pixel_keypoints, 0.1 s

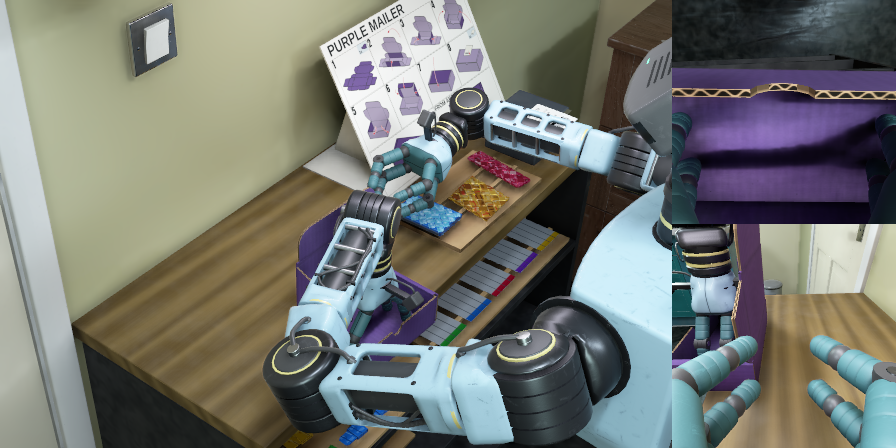R 84 -43 1635, -64 64 -42, -75 -41 52, 36, tips 19 -26 131, 19 26 131, -19 26 131, -19 -26 131. L 47 166 1544, -1 80 61, -65 45 -61, 112, tips 18 71 129, 19 -71 128, -19 -71 128, -19 71 129. Base. Camera 1879, 1 -80 -61

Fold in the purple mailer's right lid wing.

R595389500563467501538449500t500500501i500500501m500500501r500500500 L532577502502702502557635502t500499500i500501501m500501500r500500500
